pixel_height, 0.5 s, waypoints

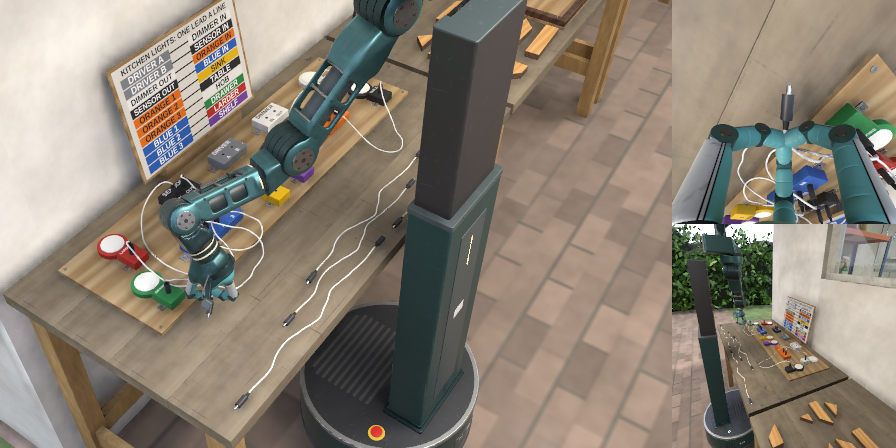R -254 1300 1070, -9 98 18, -86 -17 48, 0, tips 0 -5 135, 6 4 136, -5 3 135. Base. Camera 1346, 1 71 70, 100 -1 0

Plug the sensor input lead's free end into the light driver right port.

R211287060497500507529t500521478i471483464m528484465 B500500500
